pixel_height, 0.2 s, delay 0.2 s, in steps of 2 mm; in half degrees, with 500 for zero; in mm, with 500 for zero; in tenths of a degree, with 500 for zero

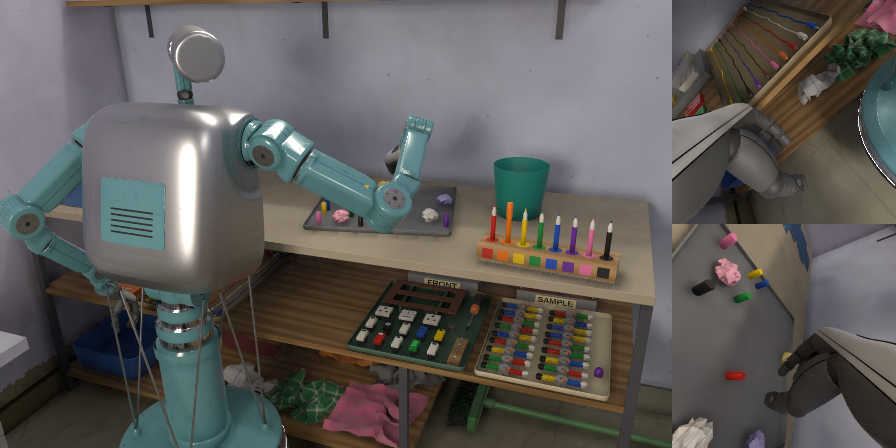R 179 579 1732, 34 88 34, -71 0 70, 16, tips 15 25 124, 15 68 126, 7 44 74. L -676 978 1634, -10 97 -24, -39 -26 -89, 46, tips 15 -16 124, 21 -77 125, 4 -77 125. Base. Camera 1456, -1 38 93, 100 4 0

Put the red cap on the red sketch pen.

R401192416501487499499t500501500i500500500m500500500 L123325239500500500501t500500500i500500500m500500500 B500500500
